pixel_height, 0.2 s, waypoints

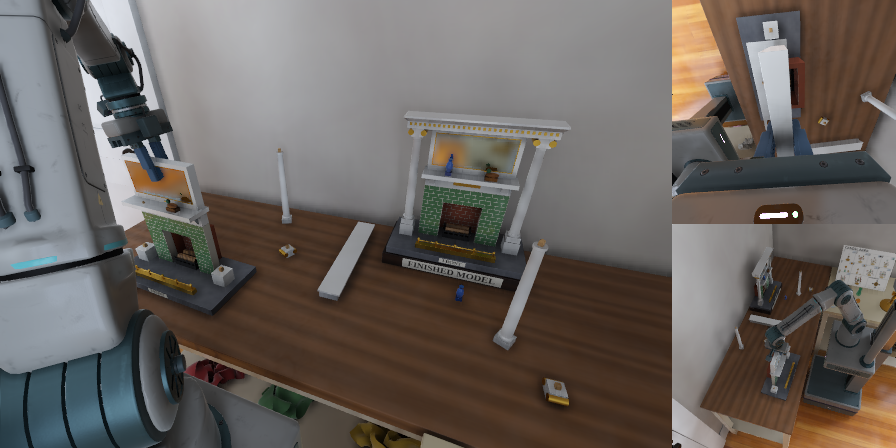R -379 259 642, 18 98 -7, 40 -1 92, 21. Base. Camera 525, -1 52 85, 100 2 0

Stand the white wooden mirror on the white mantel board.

R160173264500500500515 B500500500
